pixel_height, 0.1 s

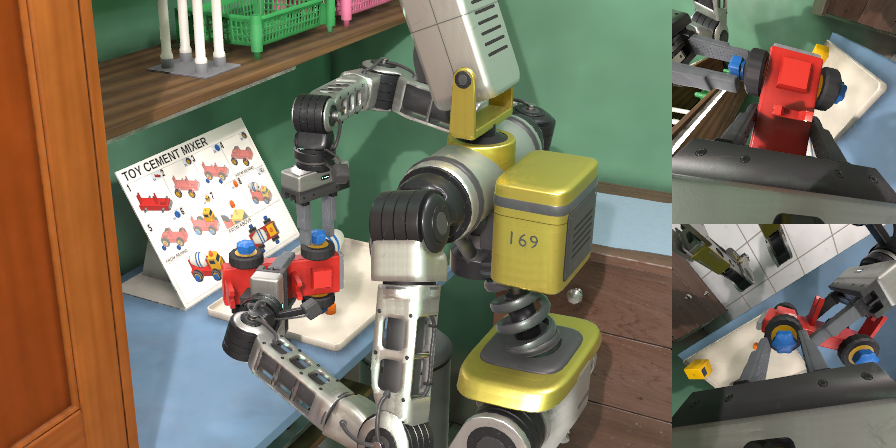R -41 662 1549, 0 100 1, -73 1 -68, 41. L -91 736 1529, 26 0 96, 0 100 0, 70. Base. Camera 913, -1 38 92, 100 1 0

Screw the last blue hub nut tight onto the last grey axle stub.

R316232252500446500500 L287277178500500500490 B500500500
